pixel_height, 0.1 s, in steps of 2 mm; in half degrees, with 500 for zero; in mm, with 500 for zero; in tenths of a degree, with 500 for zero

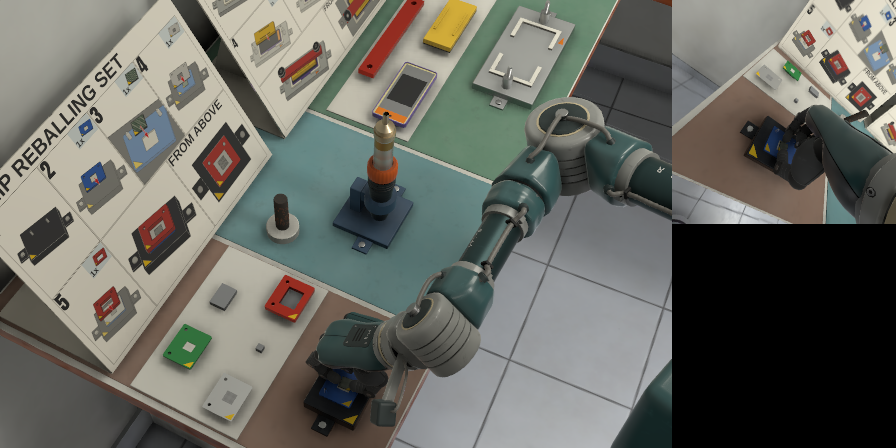R 12 1104 531, 0 100 0, -89 0 45, 5, tips 17 33 107, 18 59 108, 6 45 64, -10 42 58, -22 42 52. Base. Camera 1900, 0 82 58, 100 0 0

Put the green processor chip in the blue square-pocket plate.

R344383399500507500496t500504498i501496498m500500500r500499500l500500500 B500500500
